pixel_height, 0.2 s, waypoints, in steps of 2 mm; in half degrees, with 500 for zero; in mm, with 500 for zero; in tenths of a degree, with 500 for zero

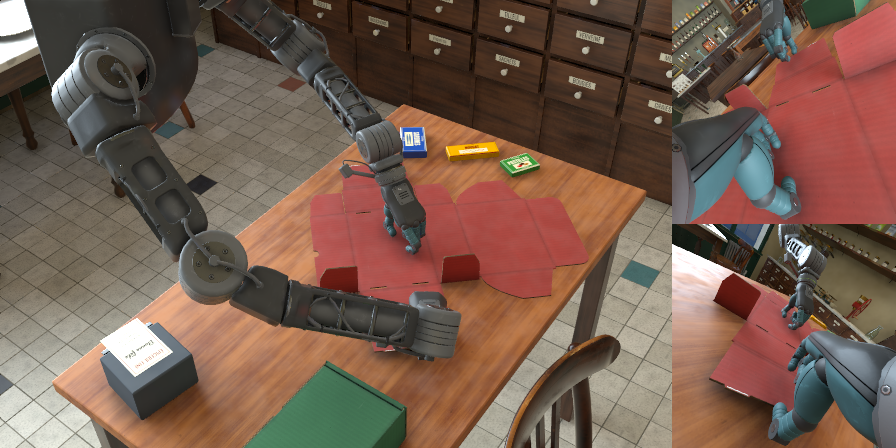R 103 1094 974, 1 98 21, 4 -21 98, 31, tips 14 14 108, 16 77 107, 6 44 74, -10 40 66. L 87 1114 1238, 1 100 0, -51 0 86, 29, tips 16 -16 107, 16 -75 108, 6 -44 74, -10 -40 66. Base. Camera 1914, -3 65 76, 100 5 0

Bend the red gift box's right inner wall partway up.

R419313425508500501495t502504498i500499500m500500500r500500500 L398249392500500501502t501500500i499496501m500500500r500500500 B500500500
